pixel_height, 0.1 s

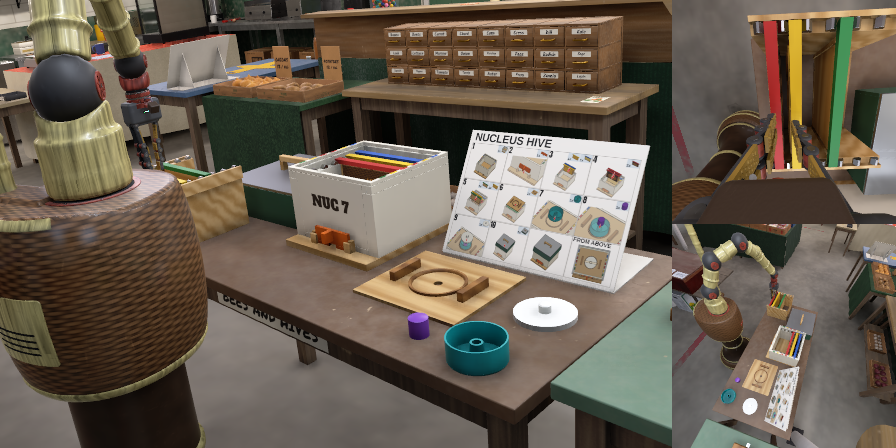R -560 455 1864, 1 100 -1, 73 0 68, 24. Base. Camera 676, -4 35 94, 99 12 0

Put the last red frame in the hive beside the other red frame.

R147166217500500501500 B500500500
